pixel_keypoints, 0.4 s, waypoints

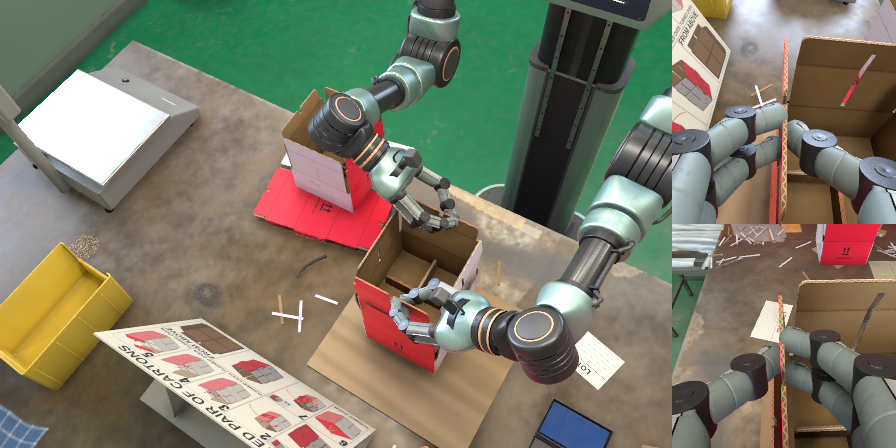R 179 -9 989, 76 63 12, -54 73 -41, 0, tips 0 -7 145, 12 5 147, -12 6 146. L 104 121 925, -62 -11 77, 53 -79 32, 0, tips 0 7 144, 12 -6 146, -12 -6 146. Base. Camera 1151, -12 -51 -85

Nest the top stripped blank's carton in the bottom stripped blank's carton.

R554421504613486504607500504t500530479i500472483m500478488 L629649505t500472482i500523487m500524486 B500500500
